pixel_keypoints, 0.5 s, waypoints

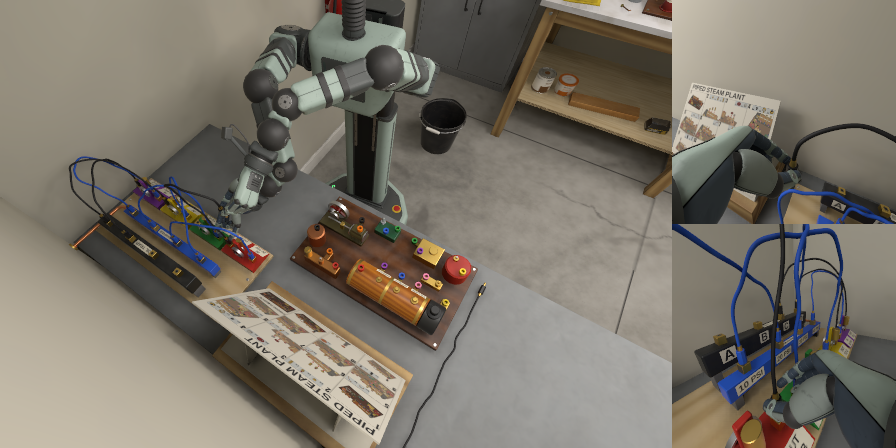R -324 34 1051, -23 96 16, -95 -26 19, 10, tips 13 24 104, 12 56 105, 5 36 59, -8 34 54. L -257 -36 814, -74 47 49, -20 -84 51, 2, tips 12 -30 104, 13 -51 106, 6 -38 53, -8 -37 46. Base. Camera 994, -5 -51 -86

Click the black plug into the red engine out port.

R397457499393517500387514498t499502500i500495500m500500503r500500501 L420434500387471498387479502t502483494i503517494m500500500r500500500 B500500500
